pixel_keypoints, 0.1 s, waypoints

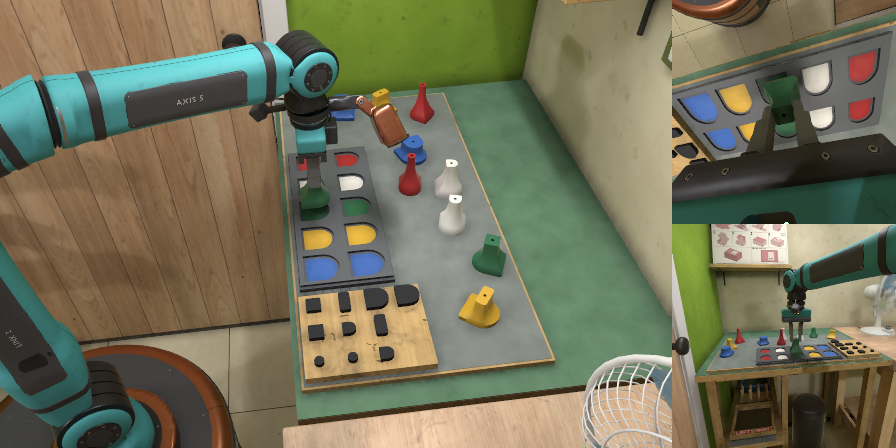R -40 -87 1109, 4 70 71, -8 -71 70, 24. Base. Camera 823, -4 -70 -71

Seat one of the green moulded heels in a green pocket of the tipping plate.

R470358497476445505475434490 B500500500
